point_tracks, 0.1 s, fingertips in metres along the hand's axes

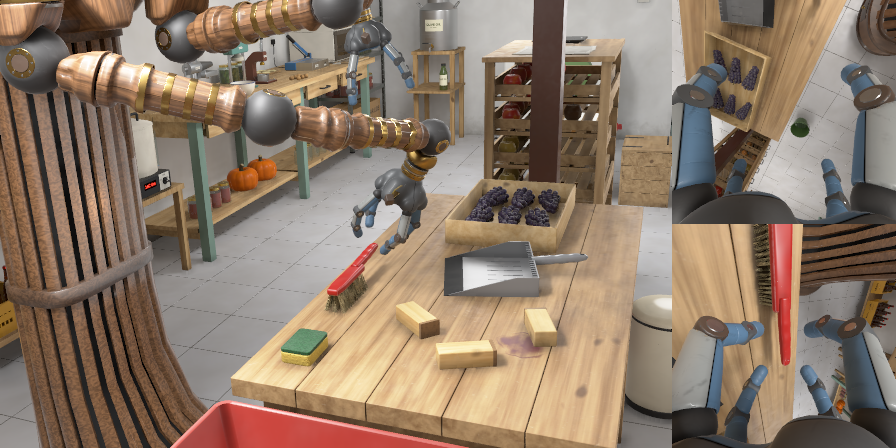R 102 25 1797, -41 78 47, -30 -60 74, 84, tips 0 -52 179, 51 0 178, 0 51 178, -51 0 178. L 122 -376 2027, 29 91 29, -70 41 -58, 195, tips 0 110 179, 110 0 179, 0 -110 179, -110 0 179. Camera 721, -5 -95 -32
0: (399.2, 193.8, 1.741)
1: (384.4, 246.7, 1.759)
2: (369.8, 220.6, 1.836)
3 thumb: (0.000, -0.052, 0.179)
4 index: (0.051, 0.000, 0.178)
5 middle: (0.000, 0.051, 0.178)
6 ring: (-0.051, 0.000, 0.178)
10: (367.4, 42.7, 1.992)
11: (352.4, 98.0, 1.964)
12: (405.1, 74.4, 2.089)
13 thumb: (0.000, 0.110, 0.179)
14 index: (0.110, 0.000, 0.179)
15 middle: (0.000, -0.110, 0.179)
16 ring: (-0.110, 0.000, 0.179)

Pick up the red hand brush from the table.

0: (397.8, 195.5, 1.744)
1: (382.9, 248.2, 1.762)
2: (368.6, 222.5, 1.838)
3 thumb: (0.000, -0.049, 0.179)
4 index: (0.050, 0.000, 0.179)
5 middle: (0.000, 0.050, 0.179)
6 ring: (-0.050, 0.000, 0.179)
10: (367.5, 42.8, 1.993)
11: (352.4, 98.0, 1.965)
12: (405.1, 74.4, 2.090)
